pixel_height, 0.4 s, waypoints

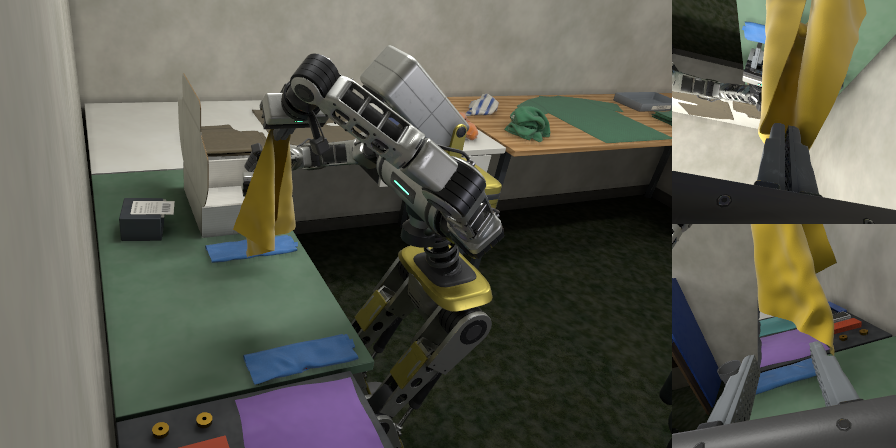R -85 659 1201, 25 6 -97, -97 -1 -25, 49. L -59 400 1015, -26 71 65, -93 0 -38, 2. Base. Camera 895, 6 50 86, 99 -11 0

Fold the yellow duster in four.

R269206230490502497500 L281131499501500500501 B500500500
